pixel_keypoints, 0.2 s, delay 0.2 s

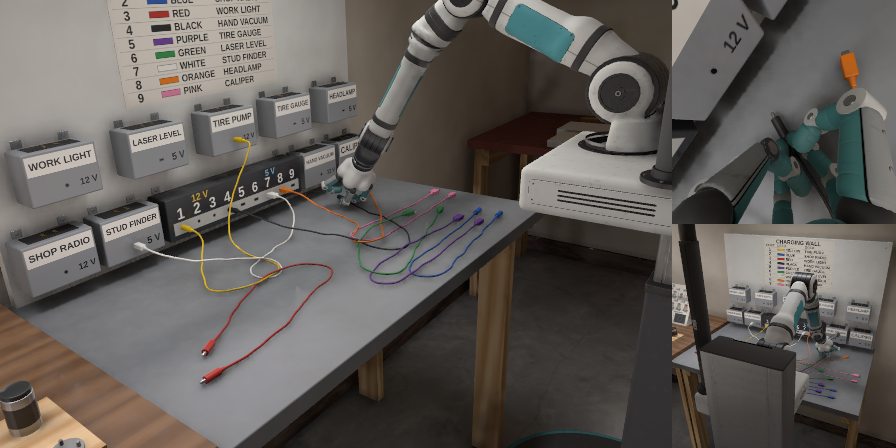R 24 -76 1600, -30 55 78, 45 80 -39, 18, tips 0 28 100, 25 -9 109, 9 6 142, -9 7 143, -25 -9 108. Base. Camera 526, -5 -93 -36

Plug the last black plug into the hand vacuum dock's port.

R521404493506439491509449495t500500500i500500500m495499498r505499498l500500500 B500500500
